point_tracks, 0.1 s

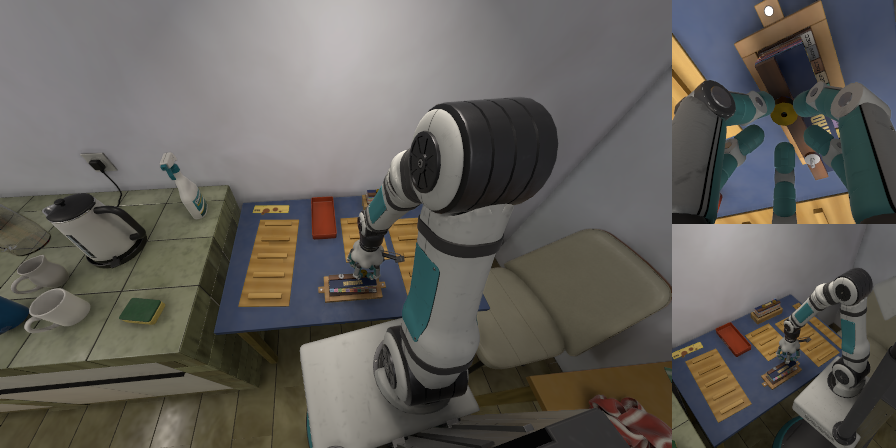R 99 156 828, 0 63 77, -96 22 -18, 34, tips 0 -25 147, 24 -8 146, 15 20 146, -14 21 146, -24 -8 147. Base. Camera 844, 0 -64 -77
0: (367.3, 248.8, 0.736)
1: (370.9, 265.9, 0.834)
2: (356.2, 270.0, 0.823)
3: (0.000, -0.025, 0.147)
4: (0.024, -0.008, 0.146)
5: (0.015, 0.020, 0.146)
6: (-0.014, 0.021, 0.146)
7: (-0.024, -0.008, 0.147)
base: (0.000, 0.000, 0.000)

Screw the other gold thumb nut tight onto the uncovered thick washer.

0: (367.3, 249.1, 0.735)
1: (370.7, 265.5, 0.834)
2: (356.3, 270.6, 0.822)
3: (0.000, -0.025, 0.146)
4: (0.024, -0.007, 0.146)
6: (-0.015, 0.021, 0.146)
7: (-0.024, -0.007, 0.147)
